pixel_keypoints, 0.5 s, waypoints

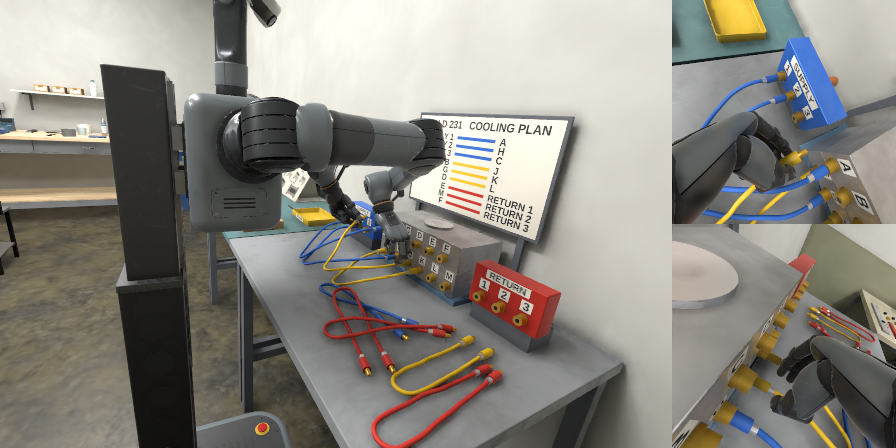R 182 93 1004, -1 87 50, 43 45 -78, 29, tips 16 25 123, 26 71 125, 6 72 125, -13 42 59. L 75 -15 1128, 72 68 -13, 23 -41 -88, 8, tips 17 -34 124, 25 -60 125, 6 -56 125, -14 -43 57. Base. Camera 1279, 8 -95 -30

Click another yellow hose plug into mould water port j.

R553489489544536486555550477t501494500i500504500m500504500r500499507 L496457500522490504520493496t505464483i498520492m500516491r500501500 B500500500
